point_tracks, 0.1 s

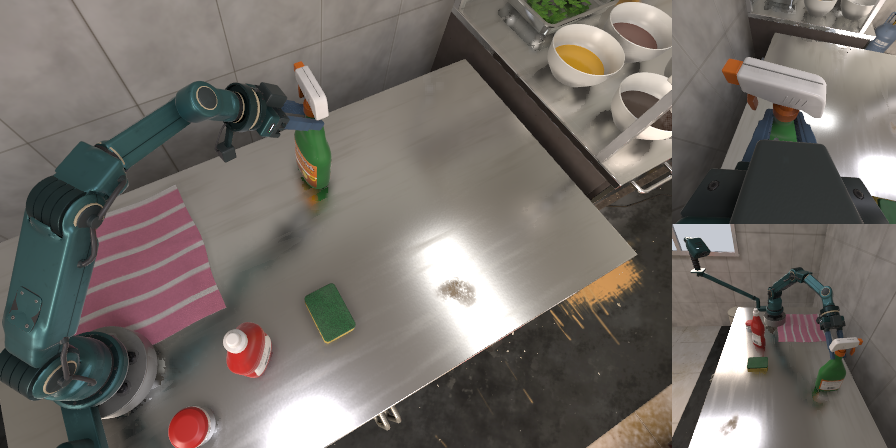R -46 -194 697, 60 -14 79, 58 75 -31, 30. Camera 1551, 4 -41 -91
0: (259.8, 109.7, 0.602)
1: (301.7, 107.0, 0.705)
2: (317.3, 125.5, 0.689)

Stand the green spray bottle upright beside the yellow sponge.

0: (259.5, 107.1, 0.596)
1: (306.2, 110.2, 0.694)
2: (312.6, 117.7, 0.688)
